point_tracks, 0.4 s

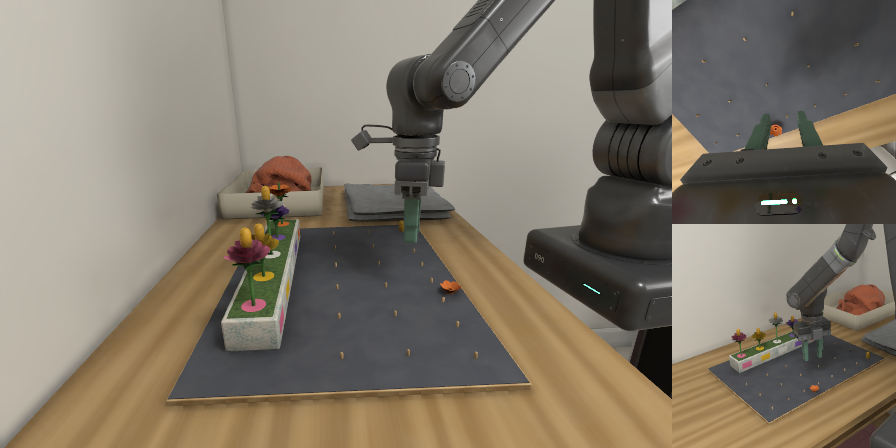R 125 10 593, 3 94 33, 28 -32 90, 38. Camera 309, -3 -95 -33
0: (414.2, 155.8, 0.554)
1: (409.2, 235.1, 0.567)
2: (412.4, 223.3, 0.620)

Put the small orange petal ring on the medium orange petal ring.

0: (456.9, 188.4, 0.527)
1: (449.2, 270.7, 0.541)
2: (451.9, 255.6, 0.592)
